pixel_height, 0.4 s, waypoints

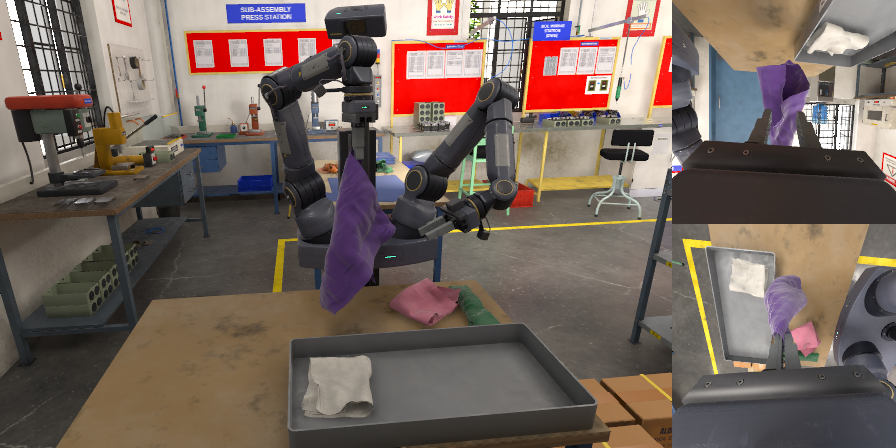R 48 168 1016, 0 100 -5, -26 5 96, 2. L 225 382 1053, -90 38 -22, 22 -4 -97, 35. Base. Camera 665, -1 32 95, 100 3 0

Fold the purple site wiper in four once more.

R357153497500500500498 L417222307492486474500 B500500500
